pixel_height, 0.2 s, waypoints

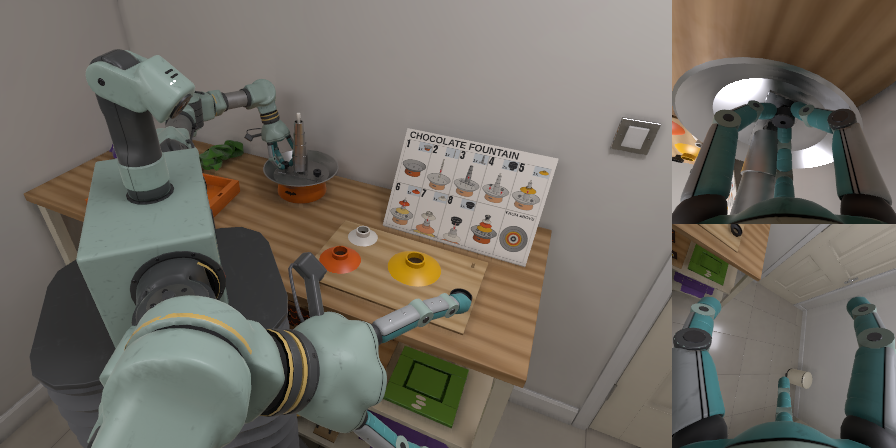R 72 373 271, 69 57 44, 70 -36 -62, 142, tips 0 -82 147, 71 41 147, -71 41 147. L -171 725 1332, 24 97 -11, -48 21 85, 20, tips 0 18 146, 15 -10 145, -17 -9 146. Camera 820, 0 59 81, 100 0 0

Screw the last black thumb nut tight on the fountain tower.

R407366447500501500500 L284162096493470503501t500501500i501499500m499499500
